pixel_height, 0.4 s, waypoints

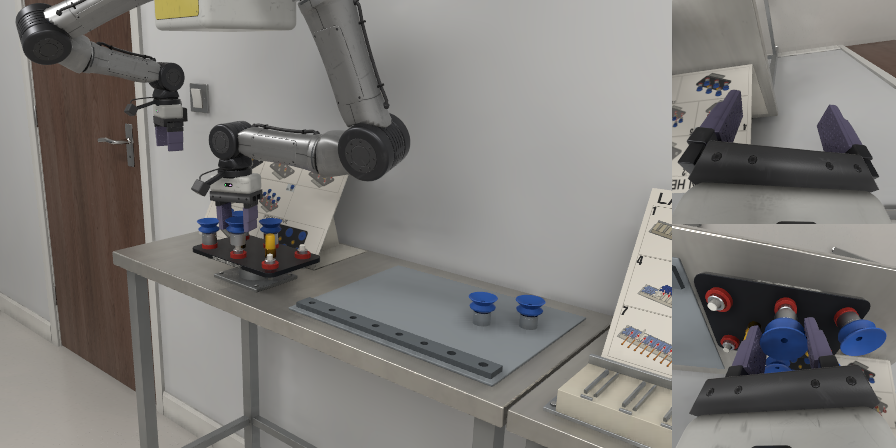R -200 361 1332, 3 100 0, -92 2 39, 48. L -436 258 1745, 0 100 0, -50 0 86, 94. Base. Camera 489, 0 26 97, 100 -1 0

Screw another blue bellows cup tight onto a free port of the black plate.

R237225121500500499490 L168143231 B500500499
